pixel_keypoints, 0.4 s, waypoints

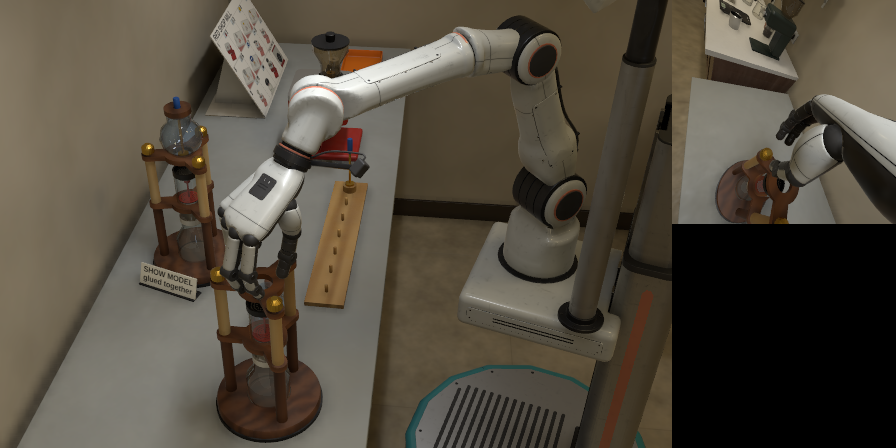R -112 88 1365, 0 81 59, -71 41 -56, 41, tips 21 36 177, 33 97 178, 9 98 178, -14 57 94, -30 56 84. Base. Camera 1244, -1 -81 -59

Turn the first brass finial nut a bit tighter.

R410463503425536508404568499t500500500i500500500m500500500r500500500l500500500 B500500500
